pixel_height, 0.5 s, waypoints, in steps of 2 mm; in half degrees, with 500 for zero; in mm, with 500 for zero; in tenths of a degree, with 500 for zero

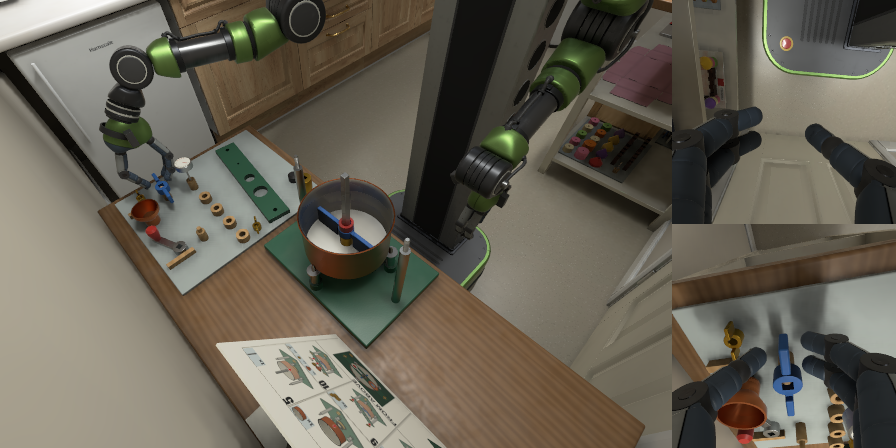R -436 578 582, 11 98 -14, 78 0 63, 29, tips 0 -24 146, 12 22 147, -12 23 147. L 295 702 518, 0 100 0, 72 0 69, 36, tips 0 27 146, 12 -26 147, -12 -26 147. Base. Camera 1429, -3 80 60, 100 4 0

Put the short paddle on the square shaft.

R154176425500500500488t500507500i500495500m500495500 L472224363500500500501t500501500i500500500m500500500 B500500500
